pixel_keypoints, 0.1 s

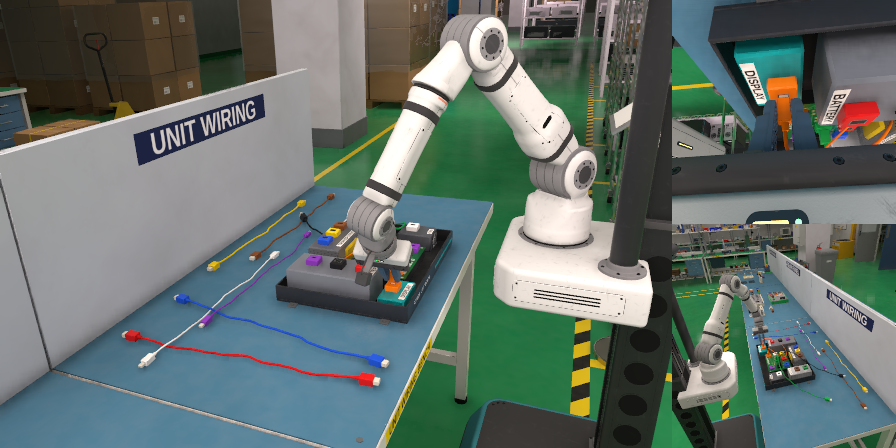R 120 110 1222, 26 54 80, -92 -11 37, 13. Base. Camera 636, -4 -93 -37

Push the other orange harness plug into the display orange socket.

R544540505559583506550581502 B500500500
